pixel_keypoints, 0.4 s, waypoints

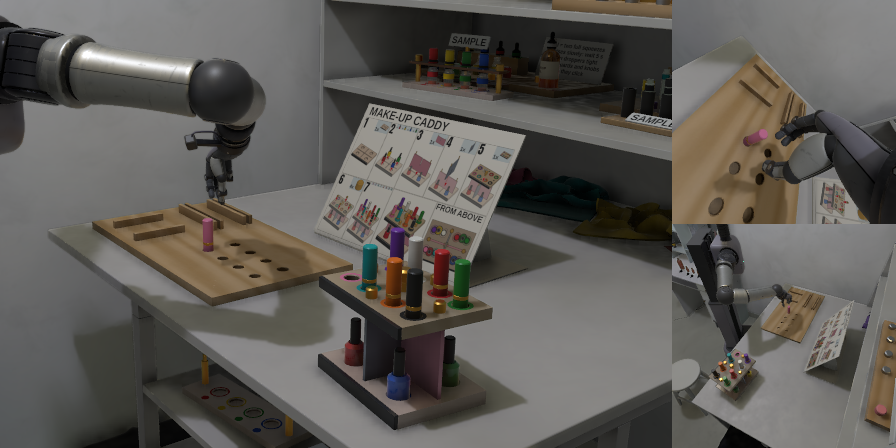R -219 -54 1613, -2 96 29, -37 -28 89, 32, tips 13 17 104, 20 62 105, 5 62 105, -8 34 55. Base. Camera 1327, 2 -96 -30

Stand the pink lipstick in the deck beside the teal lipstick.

R370382529377480528367469529t500500500i500500500m500500500r500500500 B500500500
